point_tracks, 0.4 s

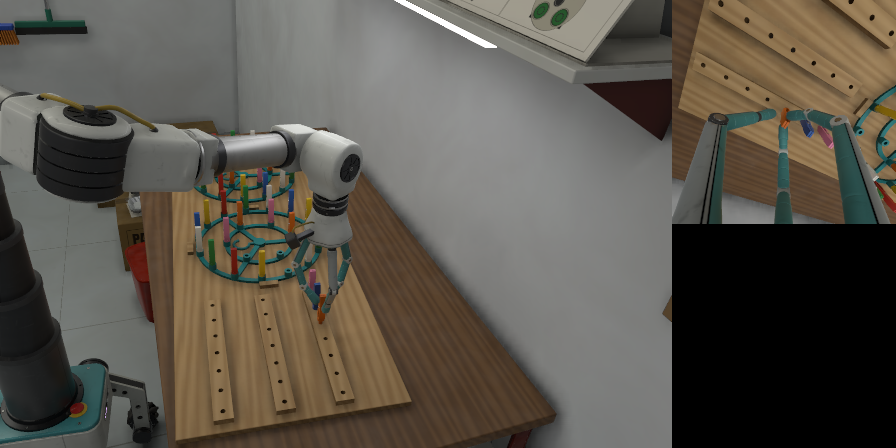R -24 143 1039, -7 84 54, -23 -54 81, 16, tips 0 -20 199, 11 5 199, -11 5 199. Base. Camera 769, 7 -84 -54
0: (325.9, 246.9, 0.974)
1: (324.2, 305.5, 1.025)
2: (320.1, 292.9, 1.054)
3: (0.000, -0.020, 0.199)
4: (0.011, 0.005, 0.199)
5: (-0.011, 0.005, 0.199)
base: (0.000, 0.000, 0.000)

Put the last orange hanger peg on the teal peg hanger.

0: (316.3, 200.3, 0.951)
1: (314.0, 260.1, 1.007)
2: (311.7, 253.3, 1.025)
4: (0.005, 0.004, 0.197)
5: (-0.005, 0.004, 0.198)
